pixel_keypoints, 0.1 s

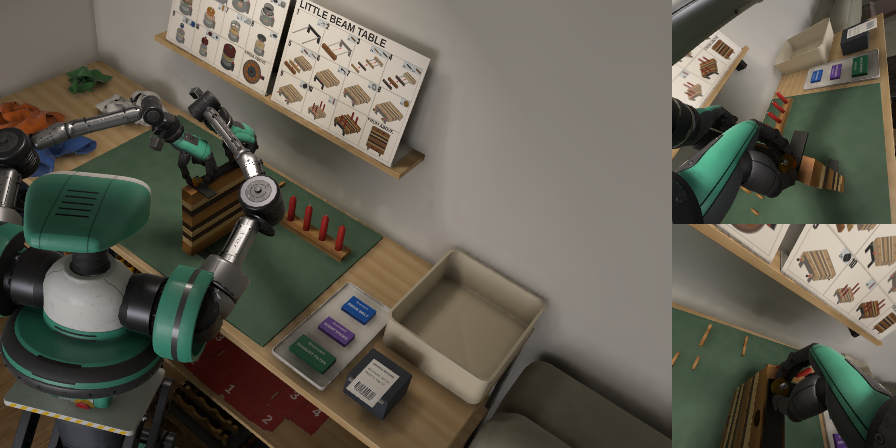R -268 -185 1863, -13 73 67, 85 -27 45, 21, tips 13 29 124, 24 65 125, 6 65 125, -9 40 59, -21 40 54. L -363 -117 1768, -13 73 67, -99 -4 -16, 21, tips 16 -29 124, 24 -65 126, 6 -66 125, -10 -40 59, -21 -40 53. Base. Camera 2232, 14 -73 -67

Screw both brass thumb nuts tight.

R404344501395402498410393503t501499500i500502500m500502500r500500501l500500501 L361376500352432498371430502t500501500i500498500m500498500r500500501l500500501 B500500500
